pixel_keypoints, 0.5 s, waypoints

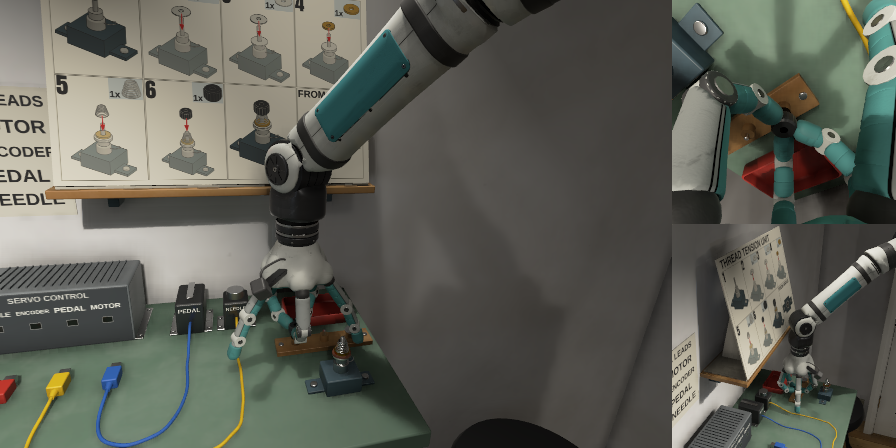R -61 163 583, -5 95 31, -27 -31 91, 16, tips 0 -16 132, 90 -29 145, 9 13 132, -10 13 132, -89 -29 145. Camera 368, 5 -95 -31

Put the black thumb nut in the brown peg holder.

R460558503460672515458659492t500507494i500500500m497494496r504494496l500500500
